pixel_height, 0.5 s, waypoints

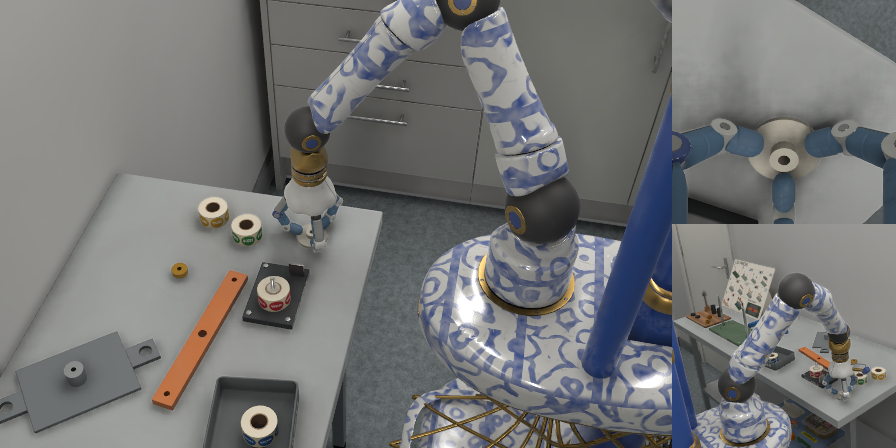R -58 1149 1063, 0 100 0, 97 0 -26, 34, tips 0 -25 132, 22 13 132, -21 12 132. Base. Camera 1152, -1 73 69, 100 1 0

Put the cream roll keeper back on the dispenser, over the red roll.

R311235002500500500486t500507501i494497501m506496501 B500500500
